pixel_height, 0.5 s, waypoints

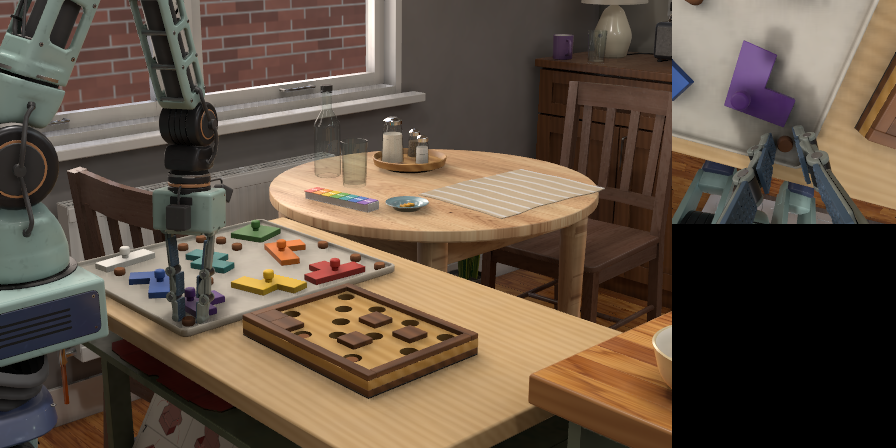R -229 548 1403, -3 99 -10, 96 0 -26, 26. Base. Camera 578, 0 29 96, 100 1 0

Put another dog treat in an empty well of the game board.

R189306030500500500490 B500500500
